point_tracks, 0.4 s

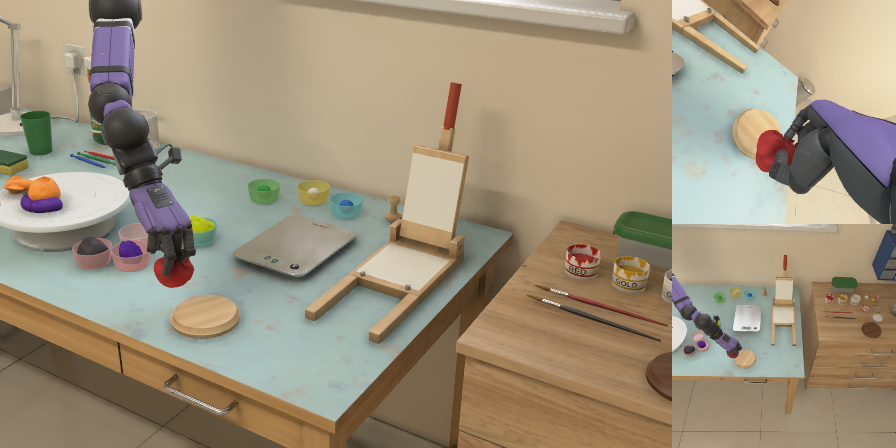R -280 63 1390, -7 90 42, 69 35 -64, 1, tips 17 32 104, 18 64 105, 7 32 73, -13 70 120, -15 35 91. Base. Camera 773, 1 -90 -44
0: (170.6, 195.7, 1.339)
1: (168.5, 257.6, 1.397)
2: (175.3, 262.2, 1.384)
3: (0.017, 0.032, 0.104)
4: (0.018, 0.064, 0.105)
5: (0.007, 0.032, 0.073)
6: (-0.013, 0.070, 0.120)
7: (-0.015, 0.035, 0.091)
base: (0.000, 0.000, 0.000)

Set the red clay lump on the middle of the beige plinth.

0: (170.3, 195.5, 1.340)
1: (168.2, 257.5, 1.397)
2: (174.8, 261.9, 1.384)
3: (0.018, 0.035, 0.102)
4: (0.019, 0.060, 0.103)
5: (0.007, 0.032, 0.072)
7: (-0.014, 0.036, 0.091)
base: (0.060, 0.000, 0.000)
